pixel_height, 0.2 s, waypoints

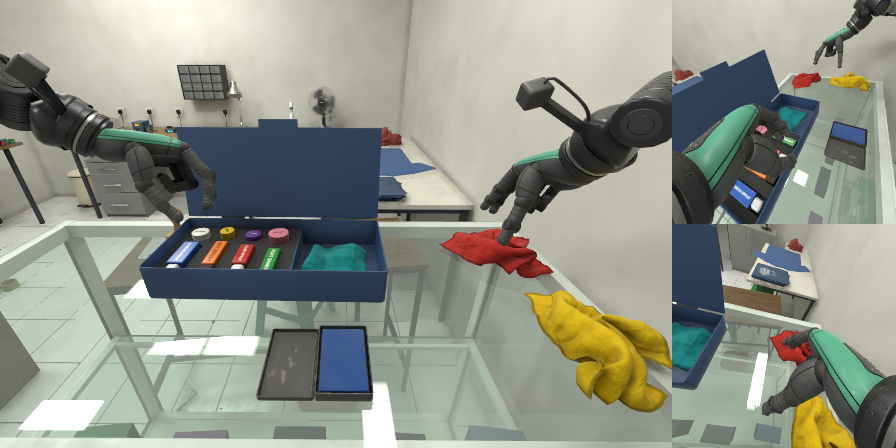R 254 214 426, -33 94 9, 26 0 97, 96, tips 15 -10 123, 24 103 125, 6 106 125, -10 40 66, -21 39 59. L -206 178 394, 44 86 -27, -71 14 -69, 28, tips 15 -25 124, 24 -68 125, 6 -68 125, -10 -40 66, -22 -40 59. Base. Head 0 23. Camera 368, 0 46 89, 100 0 0

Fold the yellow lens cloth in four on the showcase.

R500222148500496497465t499523501i500483500m500480500l500500500 L190206190t500500500i500500500m500500500r500499499l500500499 B500500500
